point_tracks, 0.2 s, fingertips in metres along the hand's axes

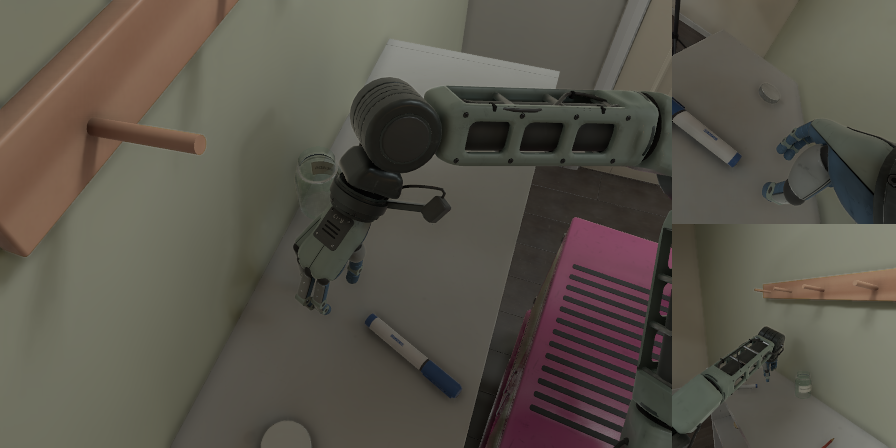R 1 78 694, 4 59 80, -71 58 -39, 38, tips 13 14 105, 20 64 105, 5 65 105, -9 34 56, -18 33 50. Camera 648, -5 -59 -80
0: (330.4, 230.1, 0.597)
1: (352.5, 273.6, 0.705)
2: (318.0, 303.8, 0.683)
3 thumb: (0.013, 0.014, 0.105)
4 index: (0.020, 0.064, 0.105)
5 middle: (0.005, 0.065, 0.105)
6 ring: (-0.009, 0.034, 0.056)
7 little: (-0.018, 0.033, 0.050)

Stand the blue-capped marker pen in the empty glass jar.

0: (355.3, 242.0, 0.587)
1: (372.8, 285.2, 0.694)
2: (340.9, 314.5, 0.673)
3 thumb: (0.013, 0.014, 0.104)
4 index: (0.020, 0.063, 0.105)
5 middle: (0.005, 0.064, 0.105)
6 ring: (-0.009, 0.034, 0.055)
7 little: (-0.018, 0.033, 0.049)
